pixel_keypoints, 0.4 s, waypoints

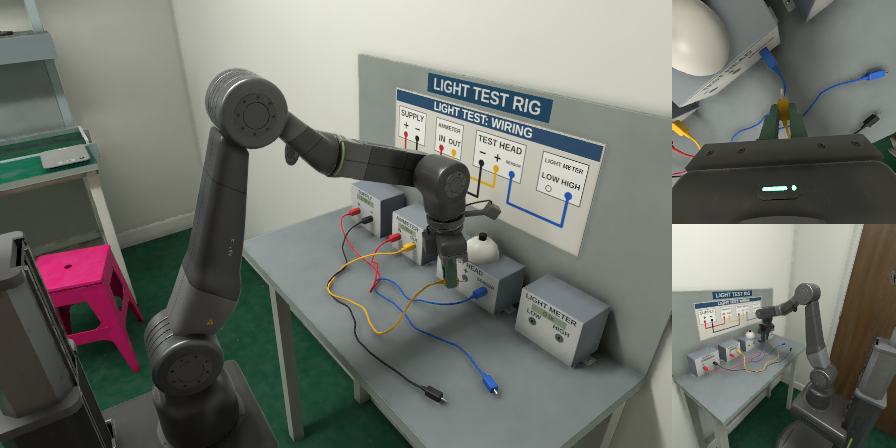R 230 111 947, 18 86 48, 6 48 -87, 14. Base. Camera 1537, -4 -87 -49

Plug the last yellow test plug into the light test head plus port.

R609515557608579552614586567 B500500500
